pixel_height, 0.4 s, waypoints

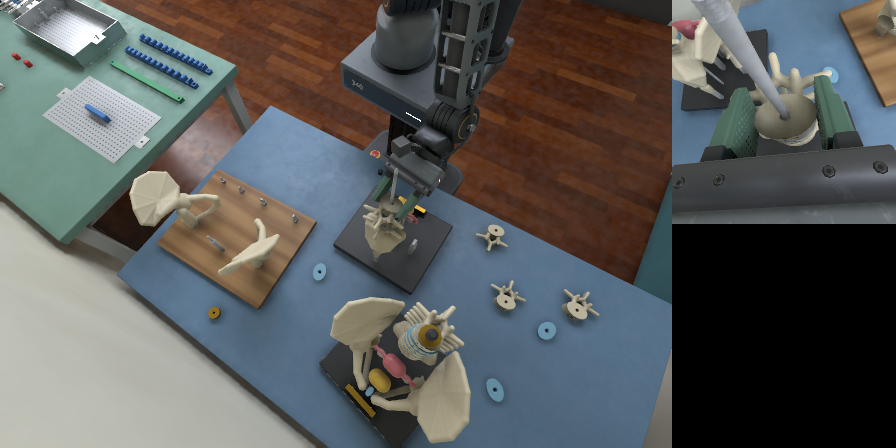R 61 589 300, -59 49 -64, -74 0 67, 48. Base. Camera 868, -7 91 41, 100 7 0

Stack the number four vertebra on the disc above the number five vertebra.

R390206269500500500490 B500500500
